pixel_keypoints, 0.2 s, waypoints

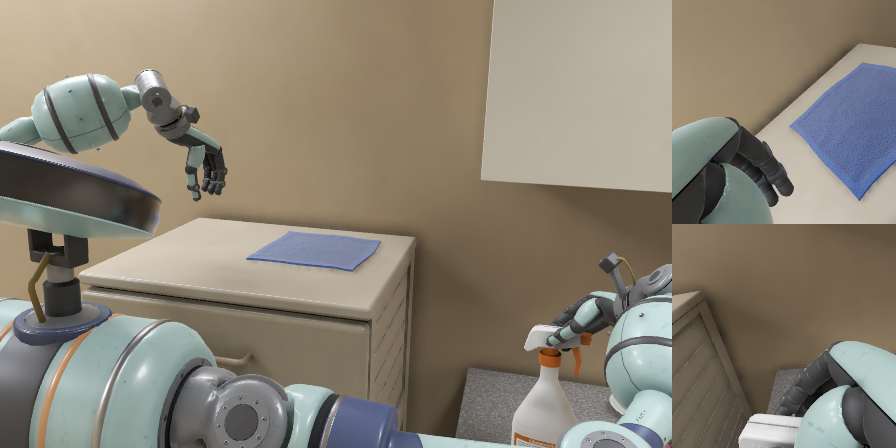R 343 175 994, -66 60 46, 42 -21 88, 18, tips 15 35 124, 21 68 125, 3 68 125, -12 61 121. L -249 -64 1219, 1 96 28, -47 25 -85, 40, tips 15 -20 124, 21 -74 125, 4 -74 125, -12 -75 122. Camera 1617, 2 -97 -24

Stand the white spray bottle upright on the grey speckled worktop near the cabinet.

R782624505716691511717682498t506531485i499480493m501486494r500499500 L365356499358454497380444501t500500500i500501500m500500500r500501500
